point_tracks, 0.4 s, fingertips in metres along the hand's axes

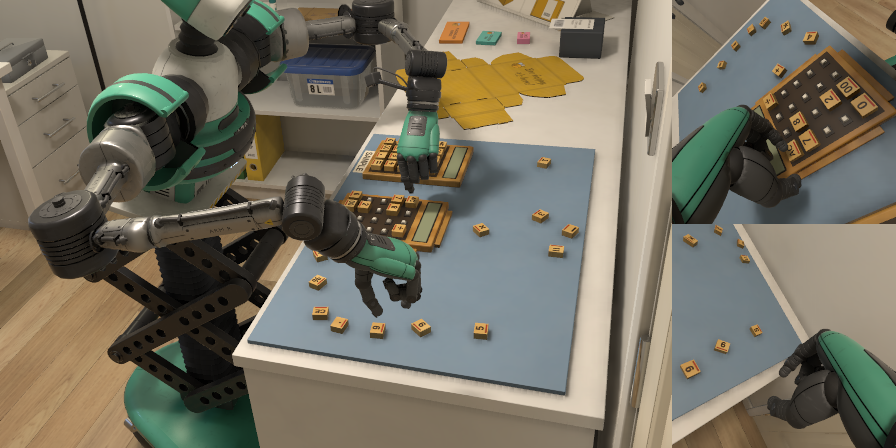R 77 111 1086, 10 83 55, 96 -23 16, 15, tips 14 26 125, 15 68 125, 7 44 74, -10 40 66, -21 39 59. L 151 -88 1521, 14 72 67, 29 -68 67, 19, tips 15 -24 124, 15 -71 126, 7 -44 74, -10 -40 66, -21 -39 59. Base. Camera 844, -9 -83 -55
0: (384.6, 231.4, 1.021)
1: (378.6, 305.6, 1.084)
2: (402.2, 299.6, 1.089)
3 thumb: (0.014, 0.026, 0.125)
4 index: (0.015, 0.068, 0.125)
5 middle: (0.007, 0.044, 0.074)
6 ring: (-0.010, 0.040, 0.066)
7 little: (-0.021, 0.039, 0.059)
10: (407.4, 128.4, 1.440)
11: (414.6, 171.7, 1.534)
12: (410.2, 184.5, 1.508)
13 thumb: (0.015, -0.024, 0.124)
14 index: (0.015, -0.071, 0.126)
15 middle: (0.007, -0.044, 0.074)
16 ring: (-0.010, -0.040, 0.066)
17 little: (-0.021, -0.039, 0.059)
base: (0.000, 0.000, 0.000)

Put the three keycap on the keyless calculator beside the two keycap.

0: (384.8, 231.6, 1.021)
1: (378.8, 305.8, 1.084)
2: (402.3, 299.7, 1.090)
3 thumb: (0.015, 0.027, 0.125)
4 index: (0.015, 0.068, 0.126)
5 middle: (0.006, 0.044, 0.074)
6 ring: (-0.010, 0.040, 0.065)
7 little: (-0.021, 0.039, 0.060)
10: (425.6, 119.3, 1.422)
11: (428.4, 165.3, 1.514)
12: (427.3, 176.6, 1.488)
13 thumb: (0.015, -0.025, 0.124)
14 index: (0.015, -0.069, 0.125)
16 ring: (-0.010, -0.039, 0.066)
